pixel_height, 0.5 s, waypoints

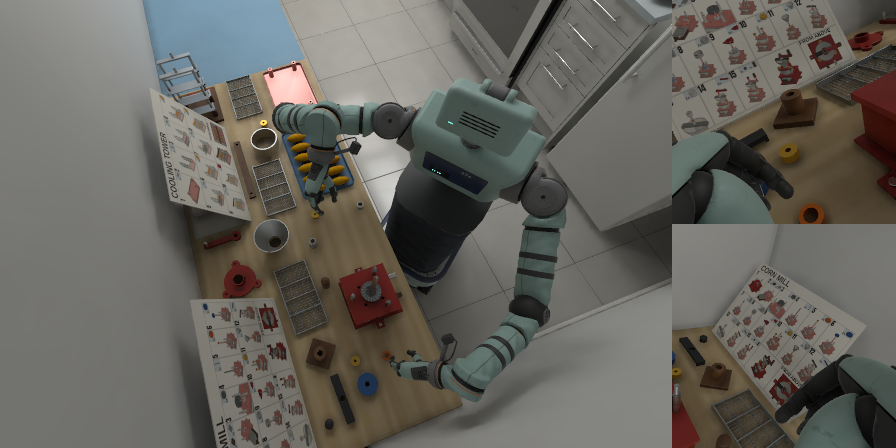R -43 757 368, 32 89 -32, -67 -3 -74, 21, tips 12 16 105, 12 63 106, 5 36 62. L 148 981 23, -15 90 40, 95 1 32, 22, tips 13 -15 104, 13 -62 105, 5 -37 62. Base. Camera 1047, -3 92 39, 100 3 0

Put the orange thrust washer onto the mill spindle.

R324201296500500500501t500499500m500500499 L398358065499496499504t500502500i500496500m500500500 B500500500
